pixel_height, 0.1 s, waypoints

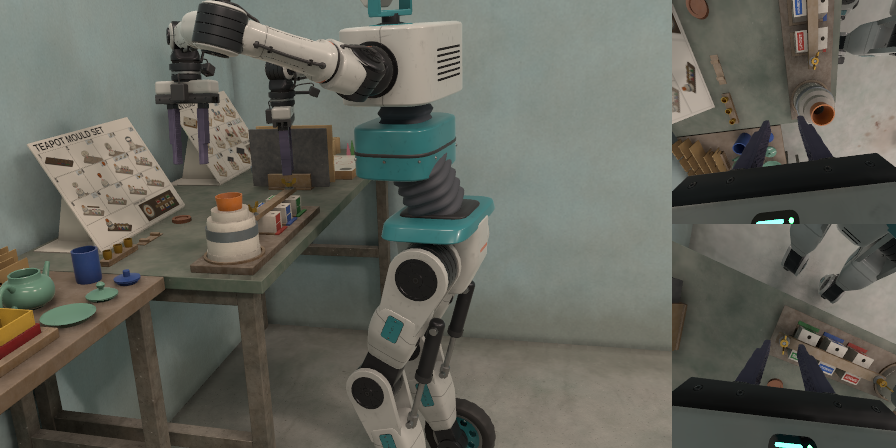R -149 367 1764, 0 100 0, -1 0 -100, 50. L -332 270 1456, -4 99 -14, 97 0 -25, 50. Base. Camera 496, -2 29 96, 100 6 0

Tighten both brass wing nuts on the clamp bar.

R287167128500500500500 L194159221503475500500 B500500500
